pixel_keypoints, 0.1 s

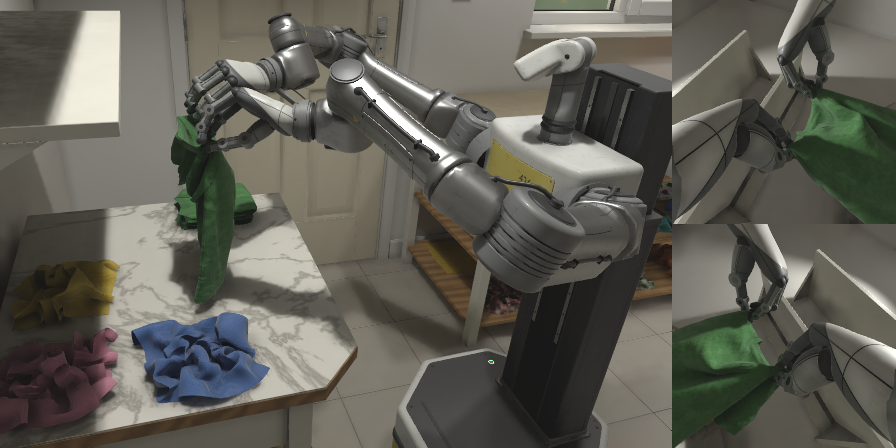R -249 -200 1064, -79 62 0, -19 -24 -95, 0, tips 18 48 132, 25 63 135, 6 61 135, -11 57 131. L -203 -131 948, -82 56 9, 56 83 -9, 0, tips 18 -47 133, 26 -62 136, 6 -60 135, -11 -55 131. Base. Camera 1457, 5 -87 -49

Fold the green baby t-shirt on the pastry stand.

R406263490354323486349315486t501516493i497486495m500495498r500500500 L424300487365368482358353482t501482492i497515494m500505498r500500500
